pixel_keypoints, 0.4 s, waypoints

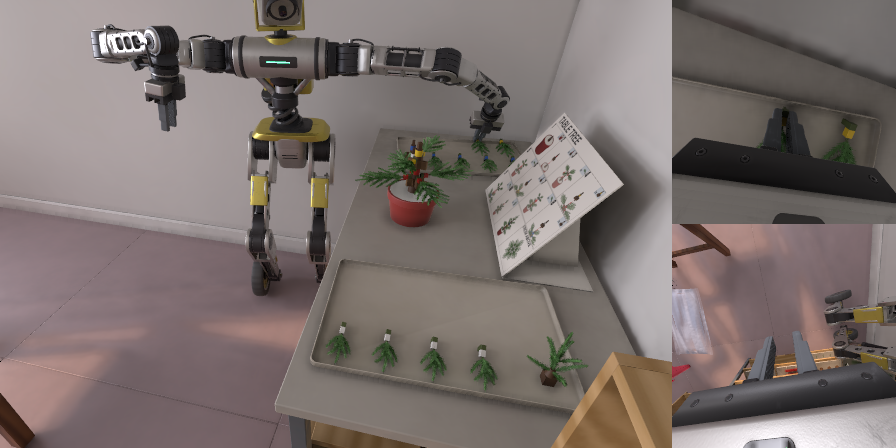R -446 -267 1030, -17 80 57, 17 -55 82, 25. L 555 -335 1510, -1 48 88, 99 11 -5, 8. Base. Camera 1376, 1 -83 -56

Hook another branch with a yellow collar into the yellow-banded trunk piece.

R330282500329354500338346500 L656296443646336446642336445
